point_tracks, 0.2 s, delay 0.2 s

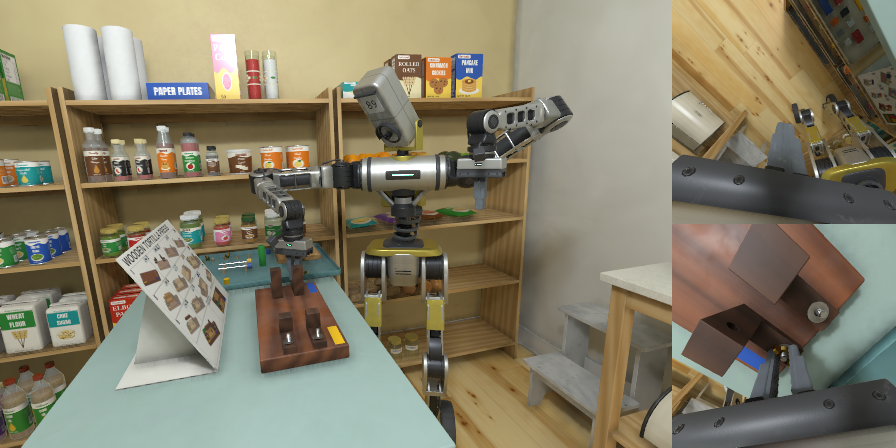R -126 162 1086, 4 98 20, -91 -5 41, 14. L 379 -51 919, 5 98 20, -77 -9 63, 0. Base. Camera 439, -4 -98 -20
0: (292.1, 237.8, 1.062)
1: (299.2, 275.7, 1.079)
2: (289.9, 274.5, 1.093)
10: (480.5, 157.5, 0.895)
11: (474.9, 203.5, 0.926)
12: (482.7, 203.9, 0.913)
base: (0.000, 0.000, 0.000)

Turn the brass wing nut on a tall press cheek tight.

0: (291.8, 237.7, 1.062)
1: (295.8, 275.9, 1.078)
2: (293.0, 274.1, 1.095)
10: (480.4, 157.4, 0.896)
11: (474.8, 203.4, 0.926)
12: (482.6, 203.8, 0.913)
